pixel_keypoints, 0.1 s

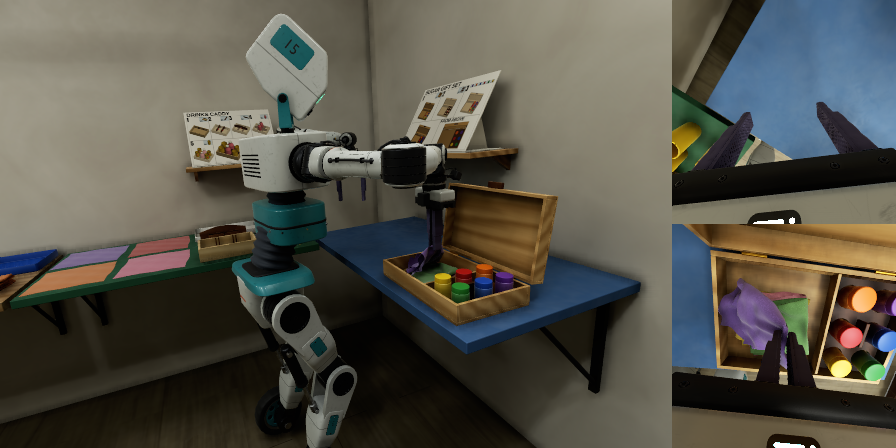R 289 61 1009, 8 97 23, 32 19 -93, 10. L 73 -118 1566, 7 97 23, 92 2 -38, 100. Base. Camera 1234, -8 -97 -23

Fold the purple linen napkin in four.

R592455510592513506596515514 L513420500 B500500500
